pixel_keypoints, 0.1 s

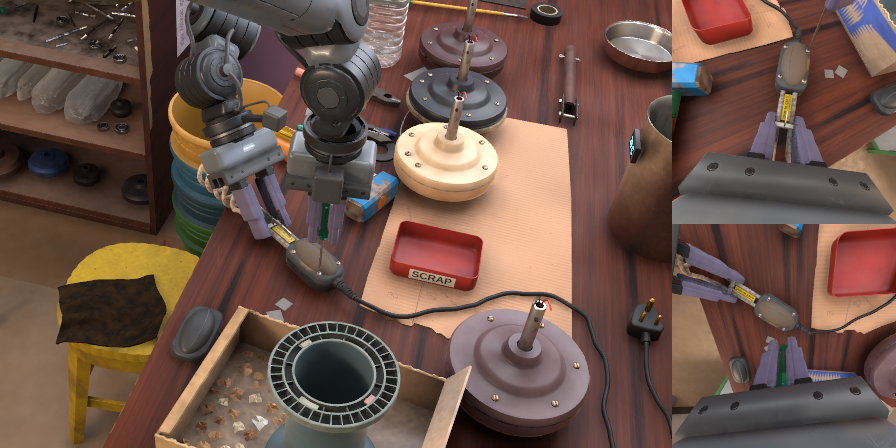R -14 6 1009, -9 74 66, 99 14 -1, 13. L -88 0 1135, 37 91 19, -73 41 -55, 25. Camera 782, 9 -74 -66

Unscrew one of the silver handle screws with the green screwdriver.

R496388503479511499494506506 L399375500428503506440494494
